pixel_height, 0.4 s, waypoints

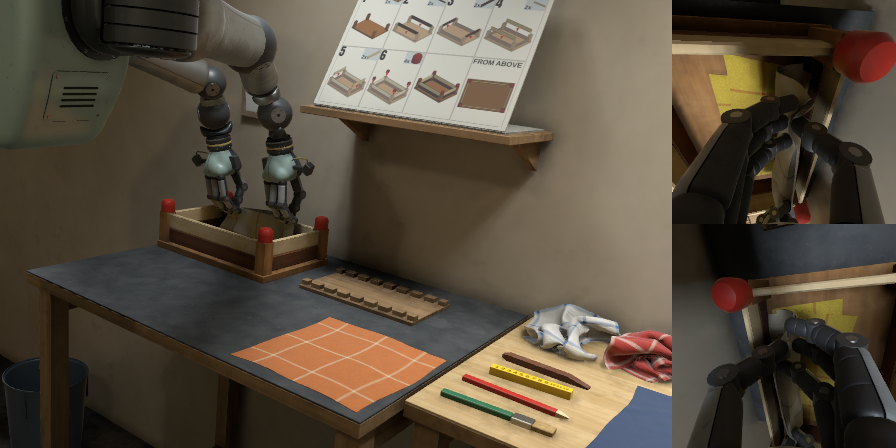R -72 367 1550, 21 98 8, -62 19 -76, 3, tips 0 -5 141, 23 10 144, 0 16 145, -23 -5 144. L -222 388 1662, 21 97 8, 61 -19 77, 1, tips 0 16 143, 23 4 144, 0 -2 146, -23 4 144. Base. Camera 480, 2 24 97, 100 -9 0

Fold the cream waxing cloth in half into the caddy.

R288215111500500500497t500502499i500501500m500498500r500498500 L229207091500500500499t500492497i500501499m500506498r500501500 B500500500
